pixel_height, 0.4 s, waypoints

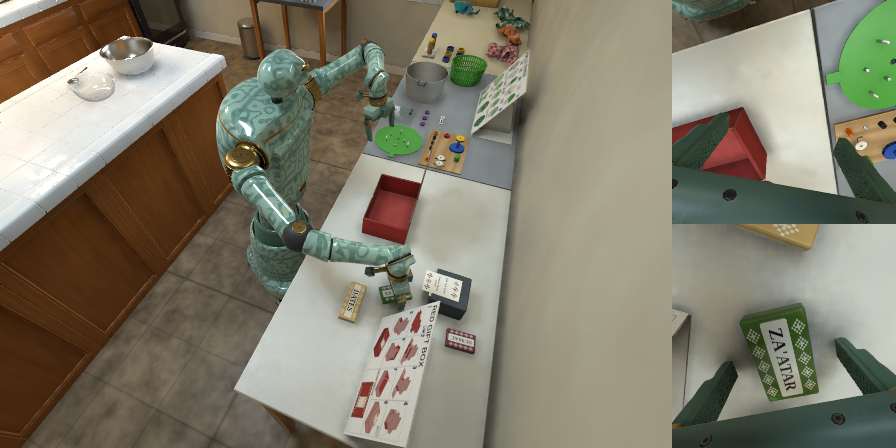R 189 1008 515, 8 100 2, -17 0 98, 103. L 173 820 1126, 17 98 -6, 76 -9 64, 110. Base. Camera 1030, -1 78 62, 100 1 0

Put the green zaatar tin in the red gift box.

R394291018500500500460 L380130210 B500500500
